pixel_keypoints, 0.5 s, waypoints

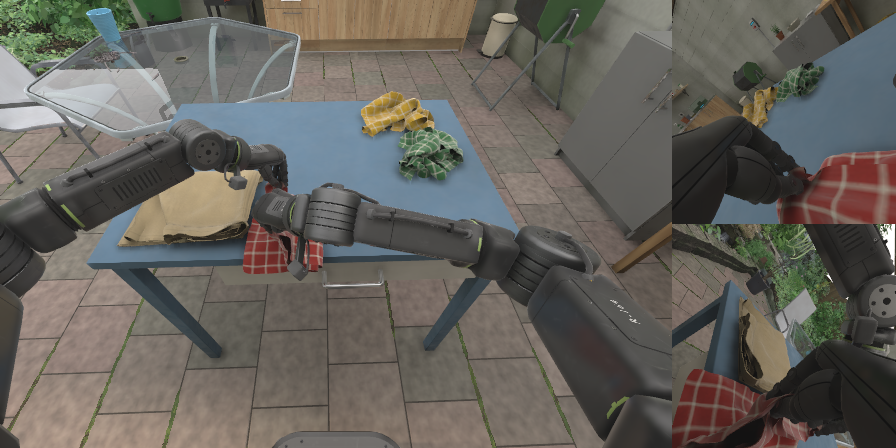R -117 6 554, -13 29 95, -87 -49 4, 0, tips 10 35 105, 20 41 105, 1 42 107, -10 39 102, -23 40 92. L -122 -92 647, 15 52 84, -71 65 -28, 0, tips 14 -32 106, 20 -44 106, 3 -40 105, -11 -38 102, -23 -40 92. Base. Head 0 50. Camera 1345, 0 -64 -77

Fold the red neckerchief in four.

R406510496438510506428505508t504519493i497491497m502491496r500500500l500501500 L414383513435445514441437511t500479492i497512496m501504498r500500500l500499500 B500500500 E500499
